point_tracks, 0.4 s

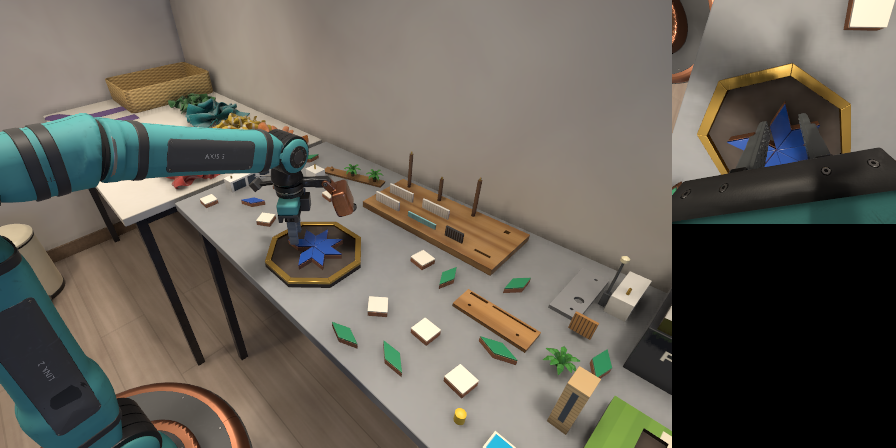R -101 24 969, 5 81 59, 5 -59 80, 39. Base. Camera 637, -5 -80 -59
0: (289.0, 191.6, 0.898)
1: (292.9, 240.0, 0.945)
2: (296.1, 225.6, 0.992)
base: (0.000, 0.000, 0.000)

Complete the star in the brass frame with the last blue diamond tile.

0: (270.6, 176.2, 0.960)
1: (276.4, 222.2, 1.007)
2: (277.9, 209.4, 1.055)
